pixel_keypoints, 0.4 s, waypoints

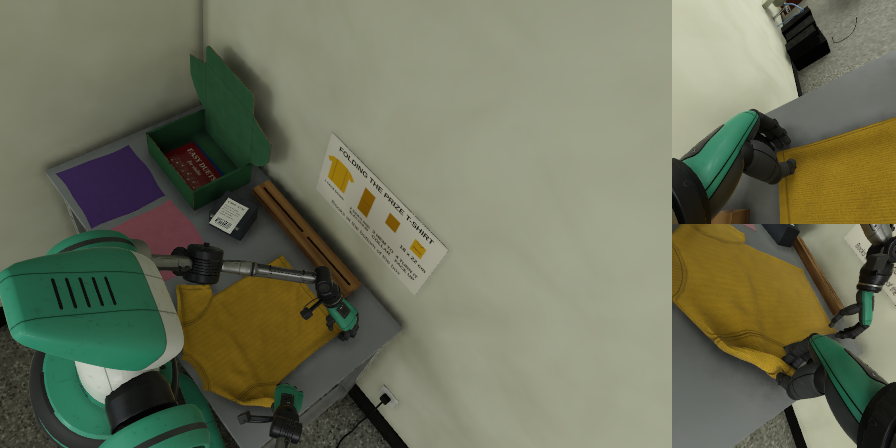R -158 499 1474, -19 54 82, 10 -82 57, 0, tips 15 45 122, 20 58 125, 4 55 124, -13 53 122, -27 55 109. L 2 326 1626, -20 53 82, -81 -56 16, 24, tips 15 -28 124, 21 -66 125, 4 -67 126, -13 -67 122, -27 -69 110. Base. Camera 1534, 19 -53 -82

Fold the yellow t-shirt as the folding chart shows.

R447751500441775500442764500t504526486i500484494m501494497r500501500l500501500 L507636501495654501504664502t499501500i500500500m500500500r500500500l500499500 B500500500
